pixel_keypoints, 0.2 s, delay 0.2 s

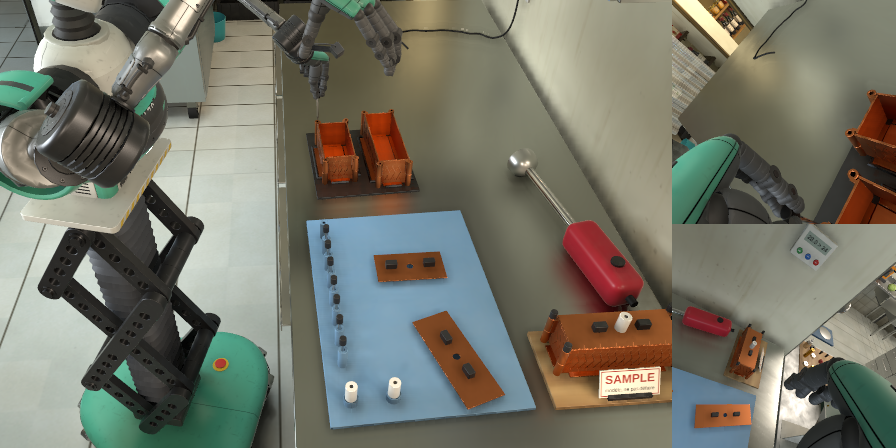R 15 -227 851, -1 73 68, 98 13 -12, 96, tips 15 -12 123, 21 106 124, 4 106 125, -13 107 122, -28 104 102. L -44 -324 1562, 0 74 68, -38 63 -68, 2, tips 15 -37 124, 24 -51 126, 5 -57 125, -10 -43 56, -22 -42 51. Base. Camera 990, 1 -73 -68

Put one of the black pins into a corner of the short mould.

R514125500 L480239505479309507482304503t501491498i499504498m500507497r500500500l501501500 B500500500
